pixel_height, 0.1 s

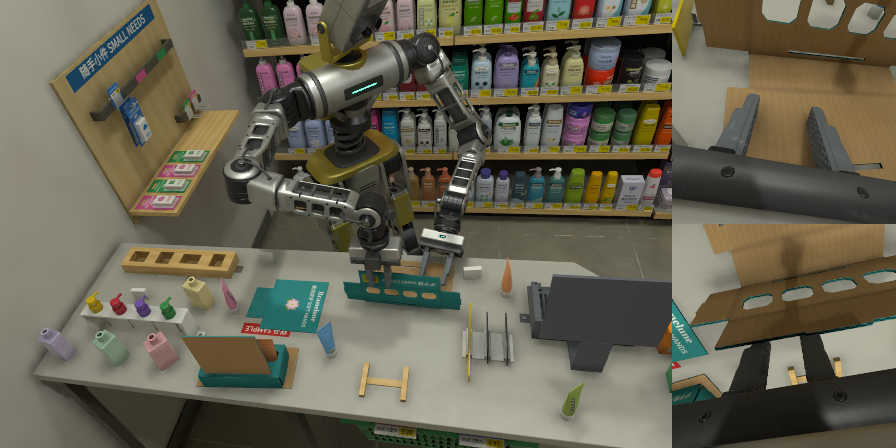R -36 905 750, 0 100 -8, 98 -1 -21, 28. L 95 1010 829, -39 46 -80, -90 0 43, 46. Base. Camera 1027, -10 68 72, 99 15 0

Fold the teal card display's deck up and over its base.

R381268117505500500501 L432280004504500498500 B500500500
